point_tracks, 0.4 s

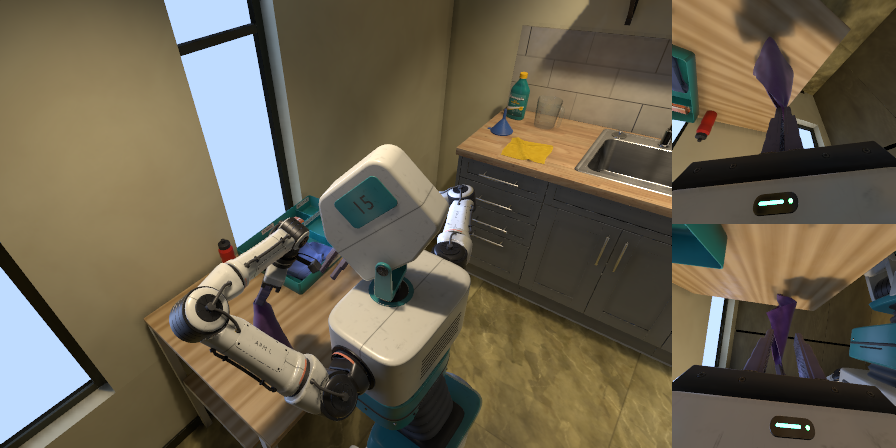R -25 158 1336, -58 76 -29, 75 36 -55, 39. L -204 204 1103, -40 70 59, -7 62 -78, 3. Base. Camera 1132, -7 -78 -62
0: (348.4, 242.9, 1.371)
1: (321.0, 267.3, 1.353)
2: (334.2, 275.0, 1.320)
10: (273.7, 270.1, 1.033)
11: (259.1, 301.3, 1.095)
12: (260.9, 294.9, 1.112)
base: (0.000, 0.000, 0.000)

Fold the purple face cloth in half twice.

0: (346.7, 247.2, 1.376)
1: (318.8, 270.9, 1.354)
2: (332.0, 278.7, 1.322)
10: (270.2, 271.3, 1.017)
11: (257.2, 298.8, 1.091)
12: (260.5, 293.4, 1.105)
